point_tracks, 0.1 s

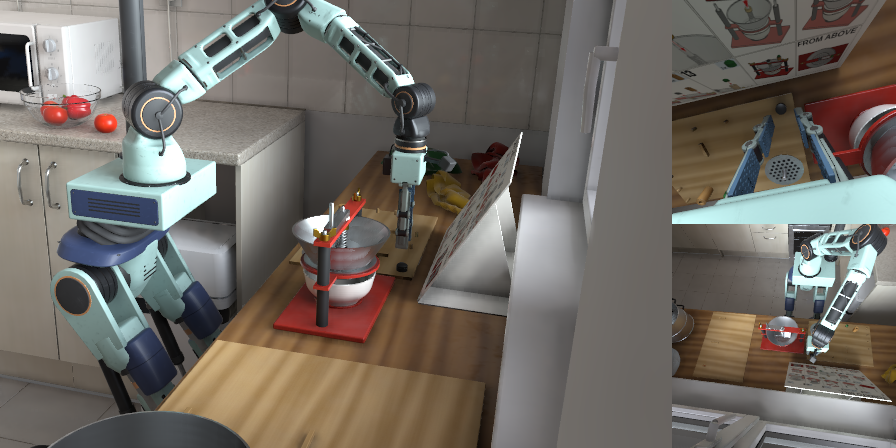R 141 22 1616, -4 94 34, -22 32 -92, 38. Base. Camera 663, 3 -94 -34
0: (406.9, 178.2, 1.575)
1: (404.9, 228.8, 1.643)
2: (400.9, 238.3, 1.590)
base: (0.000, 0.000, 0.000)

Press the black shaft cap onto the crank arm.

0: (407.2, 184.1, 1.581)
1: (405.4, 234.4, 1.649)
2: (400.9, 243.9, 1.596)
